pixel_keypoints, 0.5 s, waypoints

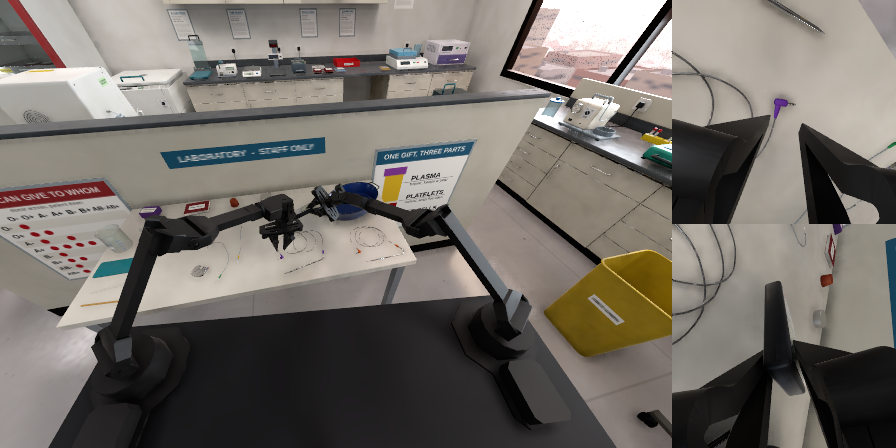R -110 -63 937, -76 15 63, -50 -76 -42, 17. L -211 89 845, -22 79 57, -81 17 -55, 26. Camera 1509, 0 -71 -71

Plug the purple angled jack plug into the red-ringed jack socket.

R494467500474479497472473503 L447499511441538514449535507
